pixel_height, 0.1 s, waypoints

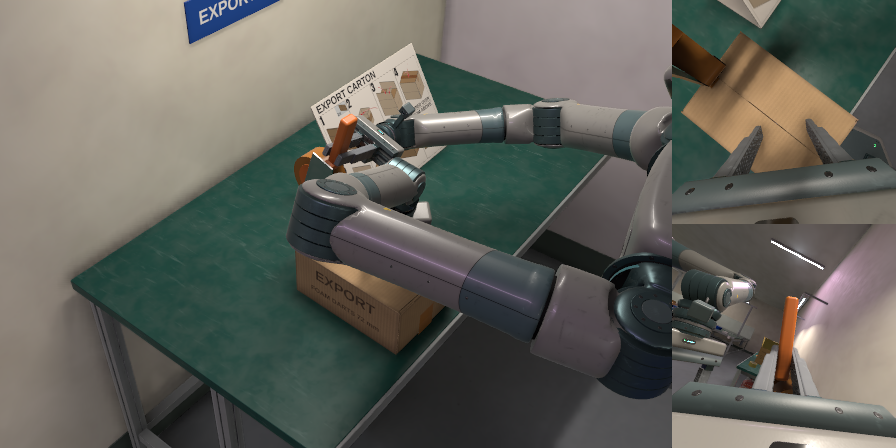R -1 867 1245, -57 -30 -77, -71 -28 64, 22. L 113 1065 1156, -2 97 26, 100 0 7, 80. Base. Camera 1204, 0 64 77, 100 0 0

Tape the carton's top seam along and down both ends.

R346160336507500508478 L389260133500500500501 B500500500
